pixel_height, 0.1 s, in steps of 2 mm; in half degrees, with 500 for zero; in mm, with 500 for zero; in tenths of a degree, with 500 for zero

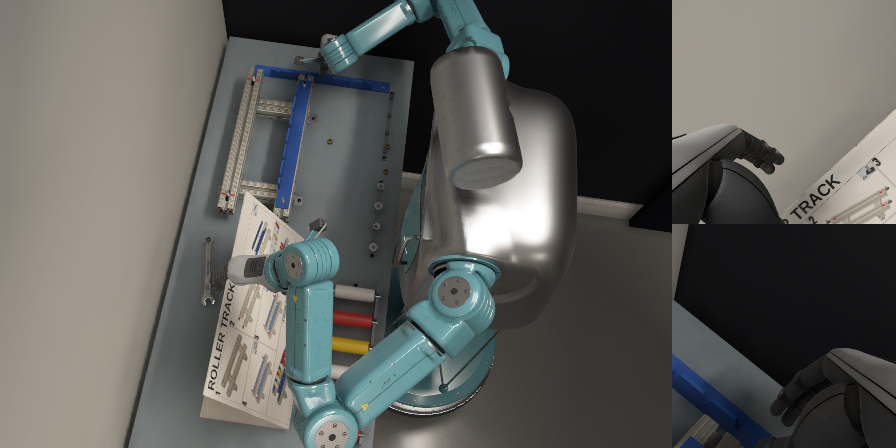R 31 1505 1134, -14 99 1, 10 0 99, 23, tips 16 28 125, 21 66 126, 5 66 126. L -97 1223 439, 0 100 0, 99 0 -14, 96, tips 15 12 123, 21 -106 124, 4 -106 125. Base. Camera 2365, 4 91 42, 100 -4 0

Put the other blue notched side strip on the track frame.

R323068424501503501501t500500500i500500500m500500500 L252285571 B500500500
